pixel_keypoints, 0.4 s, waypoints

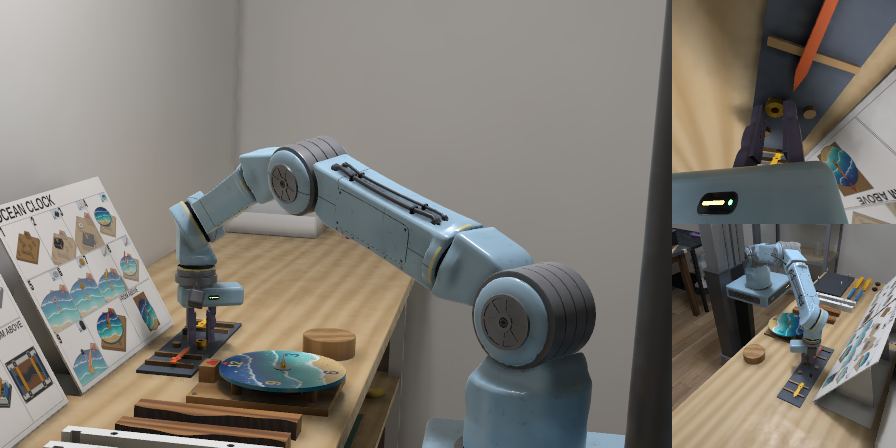R -235 187 1859, -4 99 16, -94 2 -34, 19. Base. Camera 534, 5 -99 -17

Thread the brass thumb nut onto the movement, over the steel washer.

R372529484375635483364637485 B500500500
